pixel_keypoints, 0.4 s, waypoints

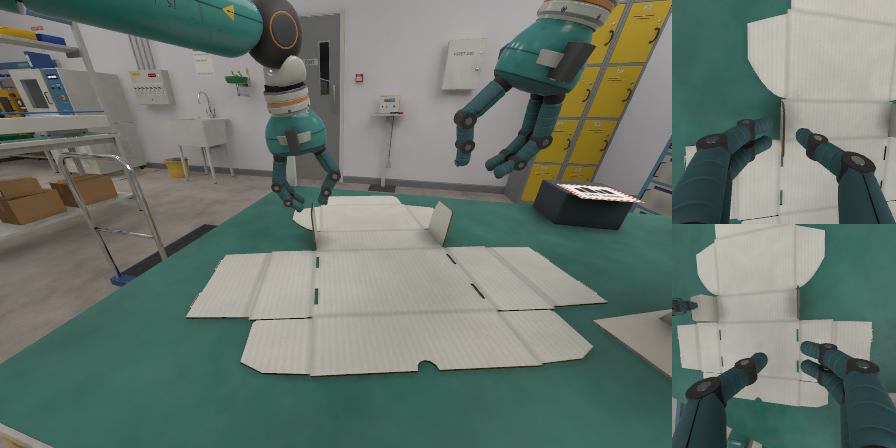R 201 -89 337, -22 77 59, 97 15 16, 36, tips 0 -27 145, 12 26 146, -12 26 147. L -46 -45 437, 13 78 61, 99 -13 -4, 25, tips 0 22 146, 12 -20 147, -12 -21 147. Base. Head 0 26. Camera 240, 0 -90 -43

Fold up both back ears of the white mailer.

R708250502625395499663409502t500500501i500499501m500500500 L462388548487479540467483540t500498500i500501500m500501500 B500500500 E498499
